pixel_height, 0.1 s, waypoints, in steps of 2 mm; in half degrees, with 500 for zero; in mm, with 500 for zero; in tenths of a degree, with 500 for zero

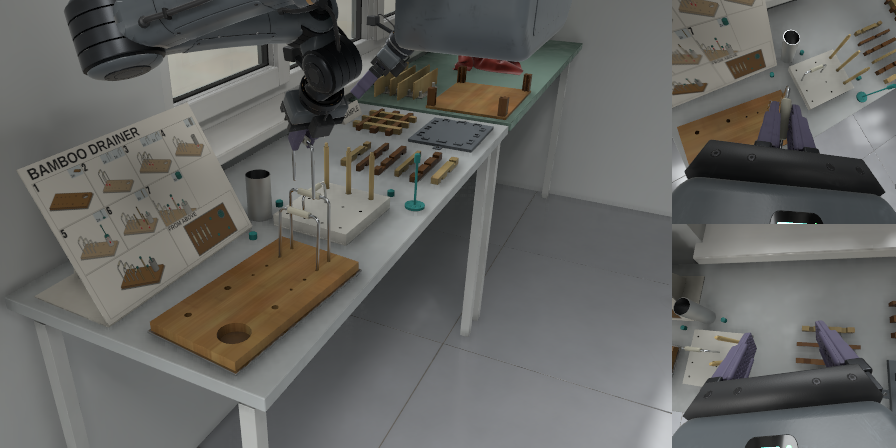R 64 448 1581, -62 77 18, 28 0 96, 84. L -62 399 1079, -27 77 58, 91 -1 42, 16. Base. Camera 1483, 0 46 89, 100 0 0

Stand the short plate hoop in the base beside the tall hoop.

R362085518500500500500 L279195492499449500484 B500500500
